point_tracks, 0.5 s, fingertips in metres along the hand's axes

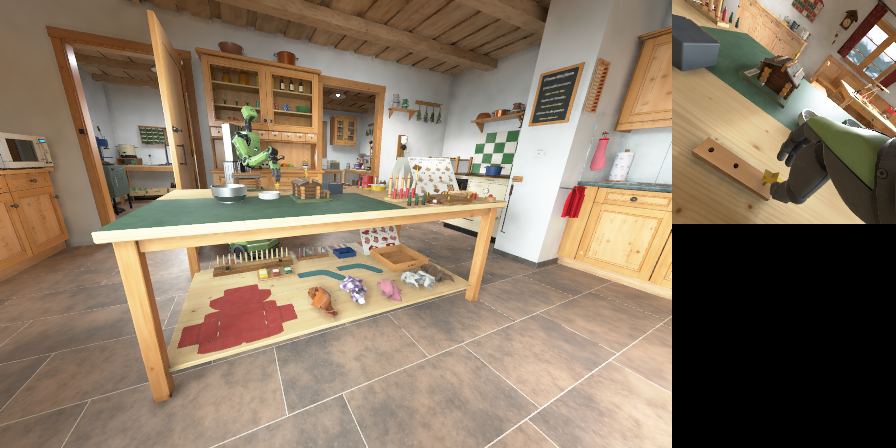R -426 -319 1621, -4 97 26, 39 25 -89, 30, tips 15 24 125, 23 70 125, 6 69 125, -10 40 66. Base. Camera 988, 2 -96 -27
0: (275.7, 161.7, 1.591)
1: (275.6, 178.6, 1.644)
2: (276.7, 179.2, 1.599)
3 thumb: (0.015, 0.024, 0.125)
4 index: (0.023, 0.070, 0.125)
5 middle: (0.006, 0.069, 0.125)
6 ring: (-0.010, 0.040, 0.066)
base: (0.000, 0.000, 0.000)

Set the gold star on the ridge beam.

0: (275.7, 165.6, 1.597)
1: (275.8, 182.4, 1.644)
2: (276.6, 182.9, 1.612)
3 thumb: (0.016, 0.036, 0.122)
4 index: (0.023, 0.063, 0.124)
5 middle: (0.006, 0.062, 0.124)
6 ring: (-0.010, 0.041, 0.063)
